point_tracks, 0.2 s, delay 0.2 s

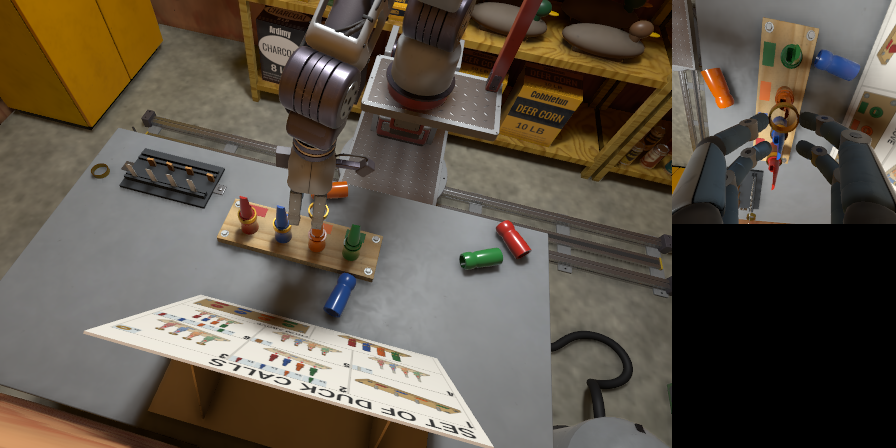R -48 -30 697, -12 52 84, -7 84 -53, 32, tips 18 -24 147, 18 25 147, -18 22 146, -18 -23 146. Camera 1583, 6 -53 -85
0: (311.6, 159.4, 0.596)
1: (308.2, 193.1, 0.711)
2: (305.0, 218.3, 0.683)
3: (0.018, -0.024, 0.147)
4: (0.018, 0.025, 0.147)
5: (-0.018, 0.022, 0.146)
6: (-0.018, -0.023, 0.146)

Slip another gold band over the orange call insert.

0: (310.6, 172.0, 0.621)
1: (307.5, 204.3, 0.735)
2: (304.6, 227.0, 0.708)
3: (0.018, -0.022, 0.146)
4: (0.018, 0.022, 0.146)
5: (-0.018, 0.021, 0.146)
6: (-0.018, -0.022, 0.146)
